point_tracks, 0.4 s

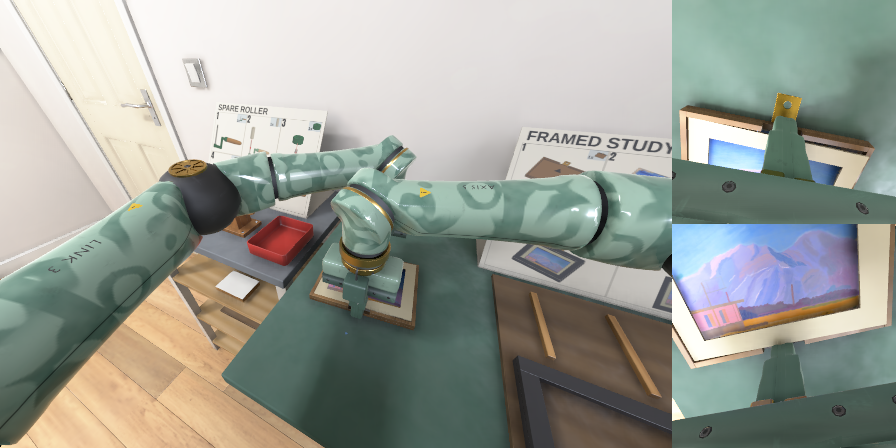R 38 149 392, -1 82 58, 94 21 -28, 0. L 91 63 510, 0 80 60, 94 20 -27, 0. Base. Camera 369, 0 -81 -58
0: (362.1, 258.4, 0.323)
1: (351.2, 306.4, 0.395)
2: (362.2, 309.9, 0.390)
10: (381.2, 206.2, 0.438)
11: (379.2, 251.9, 0.507)
12: (370.5, 249.9, 0.513)
base: (0.000, 0.000, 0.000)

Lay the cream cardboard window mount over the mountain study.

0: (362.6, 249.1, 0.307)
1: (351.2, 300.5, 0.380)
2: (362.7, 304.2, 0.374)
10: (383.4, 196.3, 0.431)
11: (380.7, 244.3, 0.499)
12: (371.9, 242.3, 0.504)
